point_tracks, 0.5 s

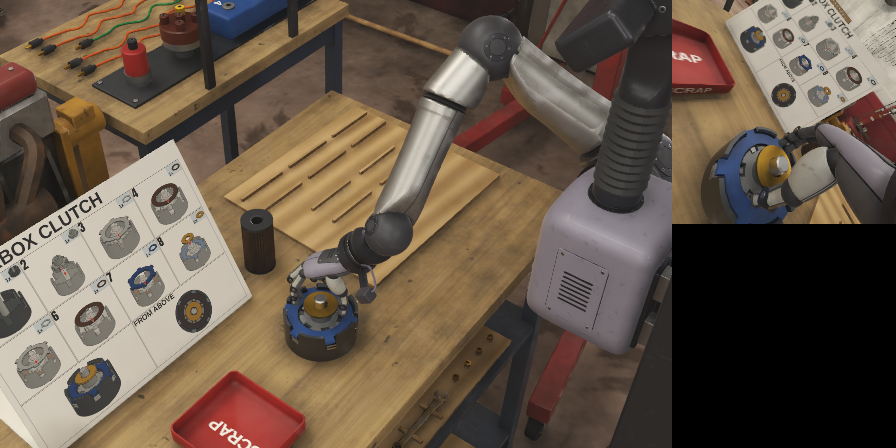R -27 124 1386, -4 74 67, -94 -26 24, 63, tips 13 0 105, 20 76 106, 6 76 105, -8 35 51. Base. Camera 1938, 0 -74 -67
0: (320.3, 246.6, 1.306)
1: (342.7, 309.1, 1.376)
2: (294.1, 294.3, 1.396)
3: (0.013, 0.000, 0.105)
4: (0.020, 0.076, 0.106)
5: (0.006, 0.076, 0.105)
6: (-0.008, 0.035, 0.051)
base: (0.000, 0.000, 0.000)

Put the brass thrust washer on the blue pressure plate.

0: (319.6, 233.3, 1.287)
1: (342.1, 297.2, 1.358)
2: (293.4, 282.6, 1.377)
3: (0.012, 0.002, 0.105)
4: (0.020, 0.077, 0.106)
6: (-0.008, 0.034, 0.055)
